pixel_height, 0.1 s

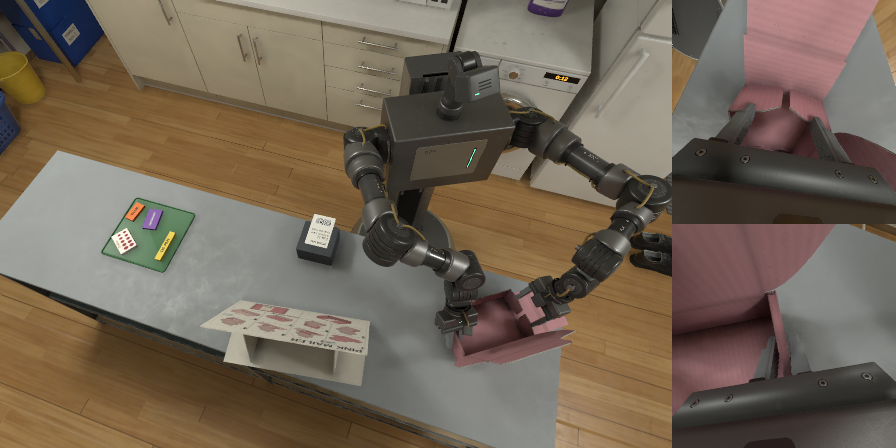R 321 1229 255, 3 85 -52, -96 -13 -26, 16. L 539 1181 339, -29 95 -9, 28 0 -96, 77. Base. Camera 1261, -2 88 47, 100 2 0

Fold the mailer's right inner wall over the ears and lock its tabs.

R450344014499500501498 L524310067501500499502 B500500500
